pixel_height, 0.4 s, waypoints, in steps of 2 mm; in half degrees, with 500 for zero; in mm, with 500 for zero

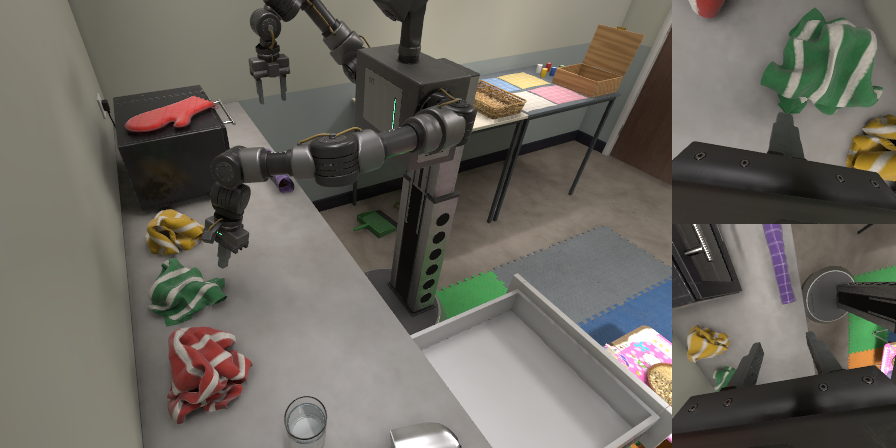R -196 467 1207, 0 100 0, 91 0 42, 60. L -297 741 757, -23 97 -11, -83 -14 55, 0. Camera 1739, 0 63 78, 100 0 0

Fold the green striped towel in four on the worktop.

R272097636500500500500 L223265499511451505503
